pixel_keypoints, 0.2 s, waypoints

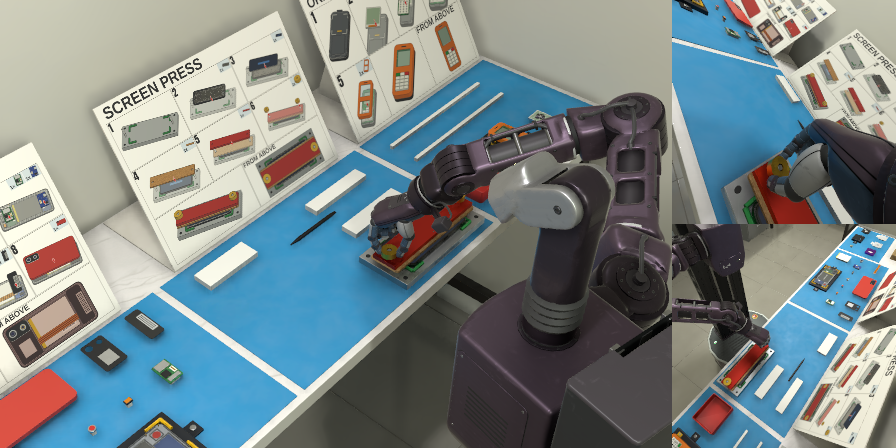R 87 43 1549, 0 75 66, -97 -17 19, 12, tips 13 22 104, 12 55 105, 6 38 52, -8 36 47, -18 35 43. Base. Camera 1105, 0 -75 -66

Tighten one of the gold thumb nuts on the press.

R554453500557539500546534500t503516495i503482494m500500500r500499500l500500500 B500500500
